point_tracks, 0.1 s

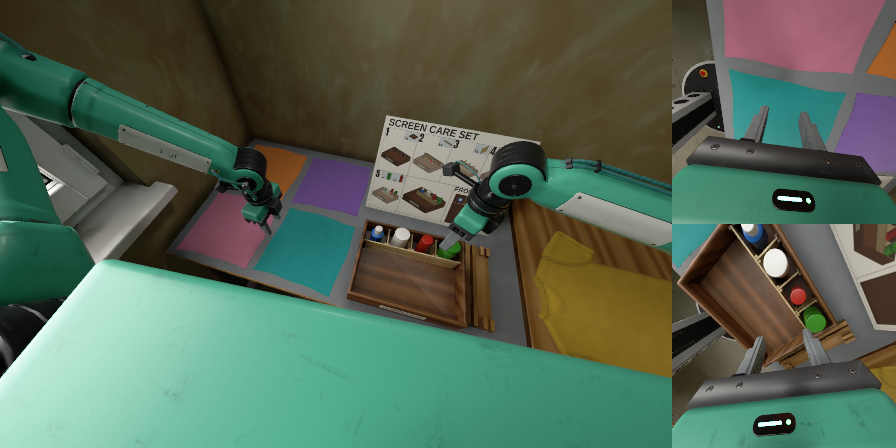R 276 31 533, -7 56 82, 68 -58 45, 55. L -187 -2 654, 0 54 84, 33 -79 51, 45. Base. Head 12 57. Camera 656, 0 -54 -84
0: (481.7, 204.0, 0.435)
1: (443.6, 245.7, 0.516)
2: (457.8, 226.6, 0.550)
10: (259.4, 195.8, 0.553)
11: (276.2, 213.6, 0.670)
12: (265.5, 231.3, 0.637)
base: (0.000, 0.000, 0.000)
head: (0.202, 1.001)

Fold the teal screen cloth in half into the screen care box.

0: (472.6, 204.9, 0.436)
1: (438.8, 246.7, 0.519)
2: (451.5, 225.6, 0.553)
10: (259.5, 195.8, 0.553)
11: (276.2, 213.7, 0.670)
12: (265.5, 231.3, 0.637)
head: (0.201, 1.001)
